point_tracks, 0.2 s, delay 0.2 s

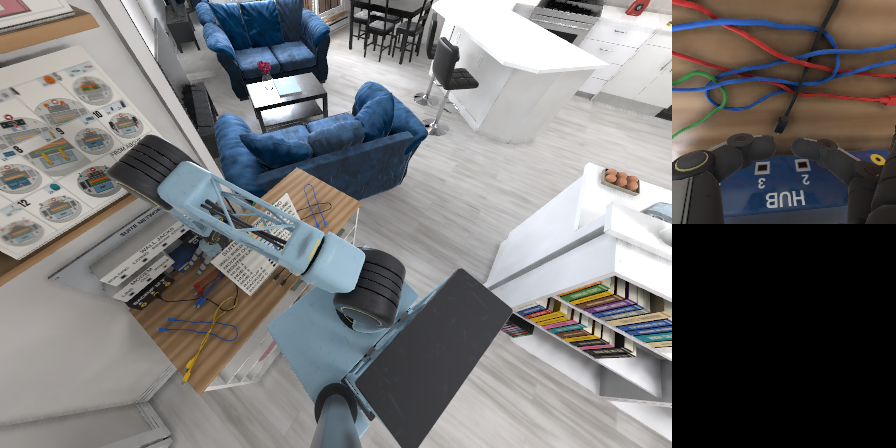R -581 136 1116, -28 42 86, -63 60 -50, 16, tips 0 -21 158, 30 125 157, 0 18 160, -30 123 158. Base. Camera 1897, 0 -54 -84
0: (214.0, 242.1, 1.013)
1: (221.5, 248.0, 1.125)
2: (215.1, 252.8, 1.107)
3: (0.000, -0.021, 0.158)
4: (0.030, 0.125, 0.157)
5: (0.000, 0.018, 0.160)
6: (-0.030, 0.123, 0.158)
base: (0.000, 0.000, 0.000)

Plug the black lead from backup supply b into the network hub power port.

0: (215.1, 242.4, 1.019)
1: (222.5, 248.2, 1.131)
2: (216.1, 253.0, 1.114)
6: (-0.030, 0.125, 0.157)
